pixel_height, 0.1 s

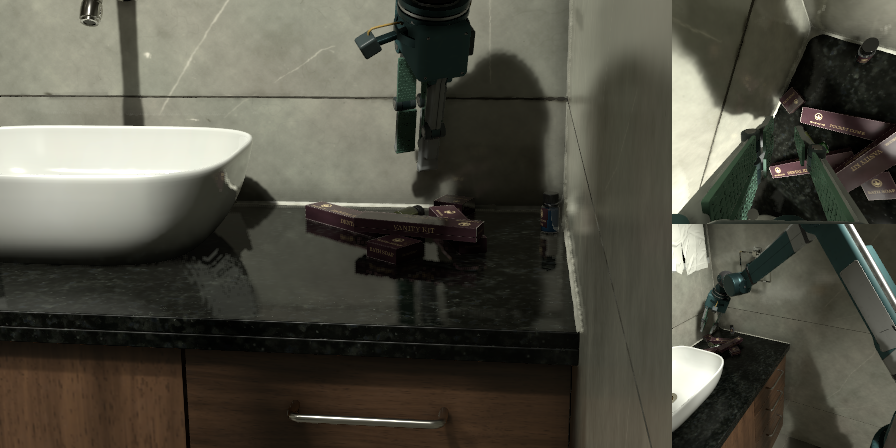R 112 293 1494, -3 90 43, 25 42 -87, 36. Camera 400, 0 26 97, 100 2 0

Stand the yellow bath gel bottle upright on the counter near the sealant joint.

R415149102497482473503
